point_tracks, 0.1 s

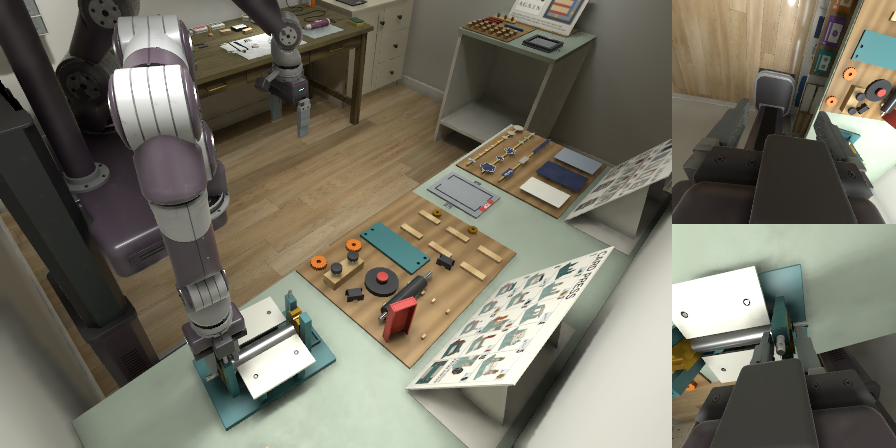R -215 255 773, -6 73 68, -82 36 -45, 33. L -118 -256 1032, -5 72 69, 70 52 -49, 94. Base. Camera 1679, 5 -72 -69
0: (212.1, 321.7, 0.691)
1: (234.6, 350.2, 0.785)
2: (208.3, 364.5, 0.761)
10: (286.9, 76.0, 0.949)
11: (303.2, 131.1, 1.004)
12: (274.3, 113.3, 1.060)
base: (0.000, 0.000, 0.000)

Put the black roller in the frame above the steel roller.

0: (208.1, 304.8, 0.660)
1: (232.1, 336.7, 0.754)
2: (204.5, 351.0, 0.730)
10: (286.7, 75.9, 0.950)
11: (303.1, 131.0, 1.004)
12: (274.2, 113.2, 1.060)
